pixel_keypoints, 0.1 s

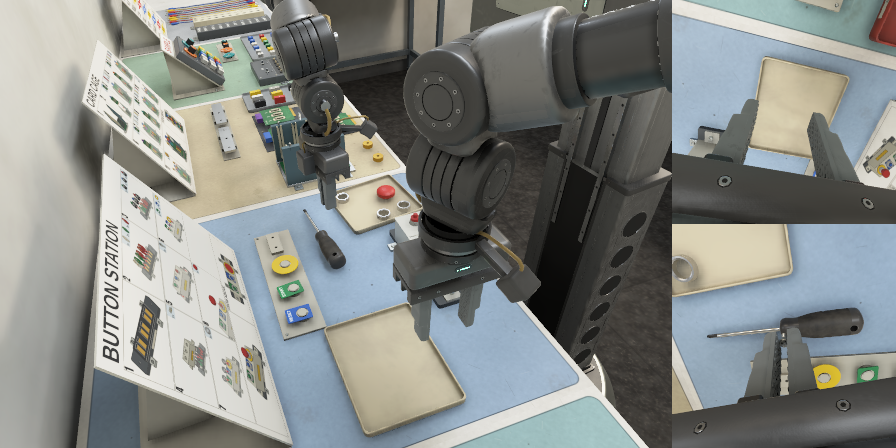R -14 -45 899, 8 78 62, 45 53 -72, 8. L 126 113 558, 7 78 62, -95 25 -20, 46. Base. Camera 617, -8 -78 -62

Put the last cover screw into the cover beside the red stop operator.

R508377497512457495513467500 L614527500 B500500500
